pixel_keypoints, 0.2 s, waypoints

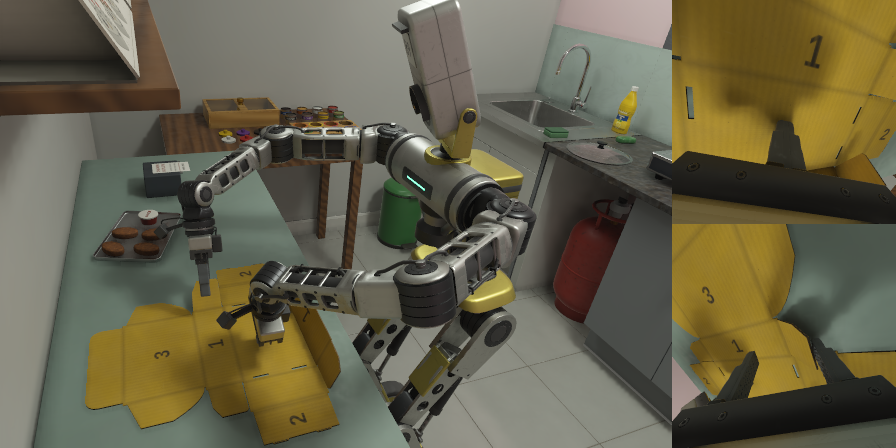R -294 141 1104, 7 99 14, -24 -12 96, 71. L -157 238 1030, -20 64 74, -29 -76 58, 0. Base. Camera 742, 7 -87 -49

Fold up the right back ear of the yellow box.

R364513489369599491370586486 L431631508425666509427682506 B500500500
